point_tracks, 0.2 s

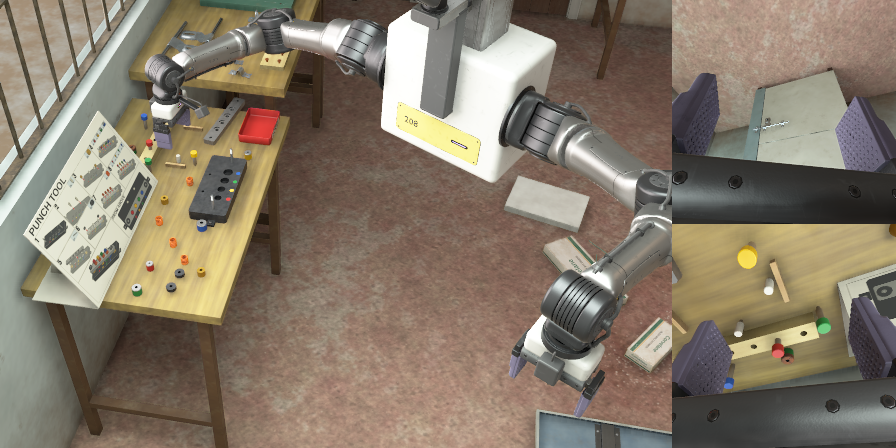R -411 -233 2096, -1 74 68, -30 64 -70, 94. L 310 230 1194, -2 72 70, 78 45 -43, 94. Base. Camera 1428, 2 -72 -70
0: (166.8, 90.8, 2.015)
1: (182.7, 118.4, 2.136)
2: (162.7, 143.7, 2.055)
10: (568.3, 330.5, 1.110)
11: (586.1, 404.0, 1.169)
12: (515.4, 361.9, 1.218)
base: (0.000, 0.000, 0.000)

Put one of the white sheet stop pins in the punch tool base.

0: (167.1, 88.1, 2.020)
1: (182.9, 115.3, 2.142)
2: (162.4, 140.7, 2.063)
10: (568.3, 330.8, 1.110)
11: (586.1, 404.2, 1.169)
12: (515.5, 362.1, 1.219)
